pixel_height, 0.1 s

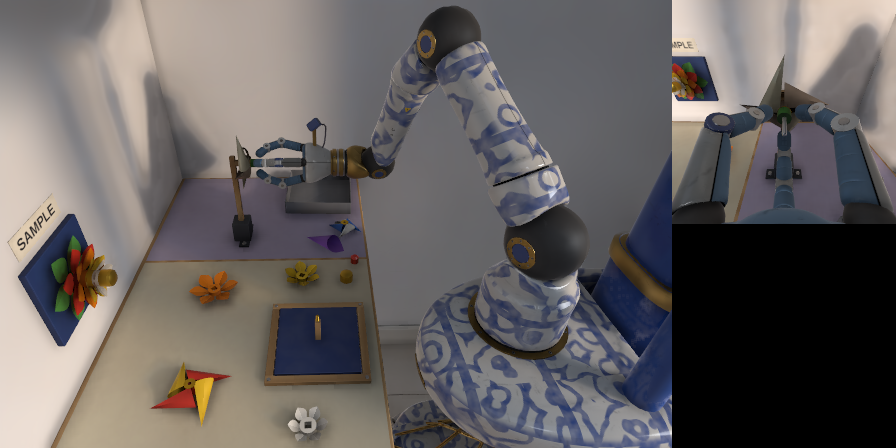R -158 461 843, -100 0 -3, -3 50 87, 31, tips 0 -23 147, 20 12 147, -20 12 147. Base. Camera 660, 0 59 80, 100 0 0

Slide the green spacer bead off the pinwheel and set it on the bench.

R258162199t500501500i500500500m500500500 B500500500
